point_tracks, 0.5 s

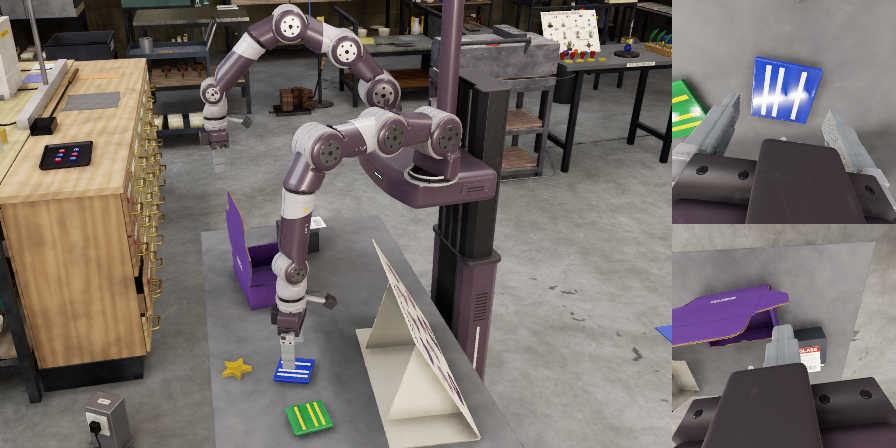R -331 -159 1899, 1 89 45, -34 -42 84, 0. L -99 295 1554, 0 90 44, 14 -44 89, 94. Base. Camera 1026, -1 -89 -45
0: (215.1, 126.8, 1.846)
1: (219.5, 168.4, 1.891)
2: (218.1, 166.0, 1.908)
10: (290.7, 305.9, 1.501)
11: (296.9, 334.9, 1.604)
12: (287.5, 364.6, 1.503)
base: (0.000, 0.000, 0.000)

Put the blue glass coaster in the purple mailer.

0: (215.0, 126.9, 1.846)
1: (219.4, 168.4, 1.891)
2: (218.0, 166.0, 1.908)
10: (291.5, 318.9, 1.518)
11: (297.6, 346.7, 1.622)
12: (288.3, 376.8, 1.520)
